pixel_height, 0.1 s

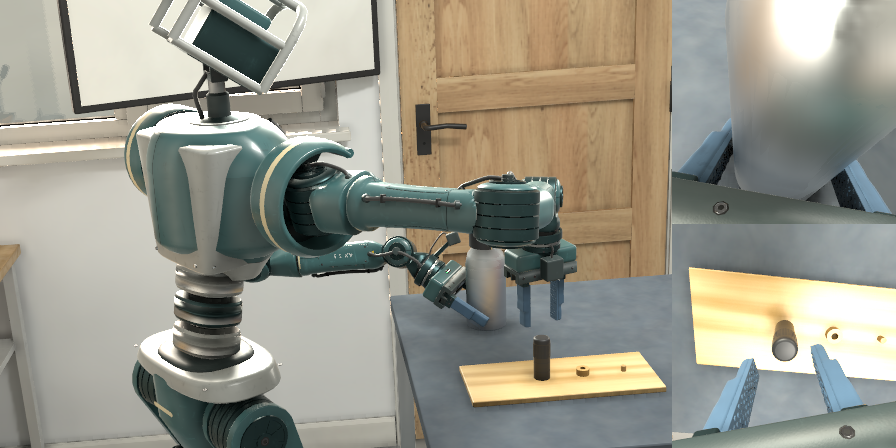R 297 699 1626, 0 100 1, 93 0 37, 48. L 245 795 1884, 78 49 -39, -45 0 -89, 74. Base. Camera 822, -2 30 95, 100 6 0

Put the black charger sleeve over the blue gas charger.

R541316121499499499500 L488310027500500500490 B500500500
